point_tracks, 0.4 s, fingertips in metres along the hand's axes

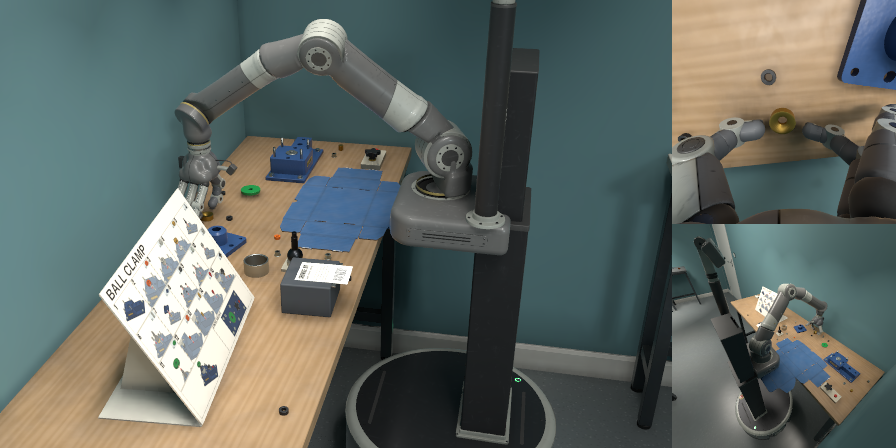R -348 -31 2121, 2 89 46, -40 42 -81, 46, tips 0 -36 157, 30 123 159, 0 33 160, -30 125 157. Base. Camera 953, -1 -89 -45
0: (200.6, 170.0, 2.066)
1: (211.3, 206.4, 2.148)
2: (198.0, 216.5, 2.094)
3 thumb: (0.000, -0.036, 0.157)
4 index: (0.030, 0.123, 0.159)
5 middle: (0.000, 0.033, 0.160)
6 ring: (-0.030, 0.125, 0.157)
base: (0.000, 0.000, 0.000)

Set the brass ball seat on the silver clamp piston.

0: (200.9, 172.2, 2.068)
1: (211.3, 208.5, 2.149)
2: (198.4, 218.5, 2.097)
3 thumb: (0.000, -0.034, 0.157)
4 index: (0.030, 0.125, 0.157)
5 middle: (0.000, 0.031, 0.160)
6 ring: (-0.030, 0.124, 0.157)
